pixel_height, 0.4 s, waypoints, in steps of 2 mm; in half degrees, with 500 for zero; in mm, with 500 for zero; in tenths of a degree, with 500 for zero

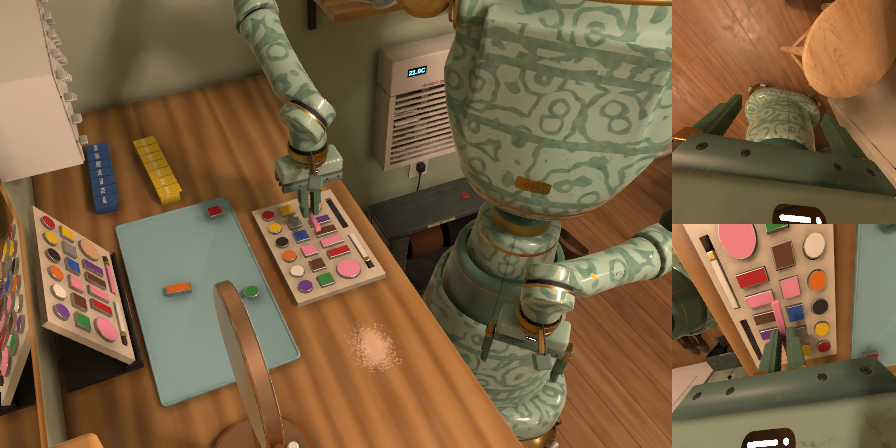R -42 782 836, 0 100 0, -92 0 -39, 9. L 332 936 605, 0 100 0, -93 0 36, 110. Base. Camera 1651, 1 70 71, 100 -1 0

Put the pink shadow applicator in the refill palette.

R333202422501498499497 L518362358 B500500500
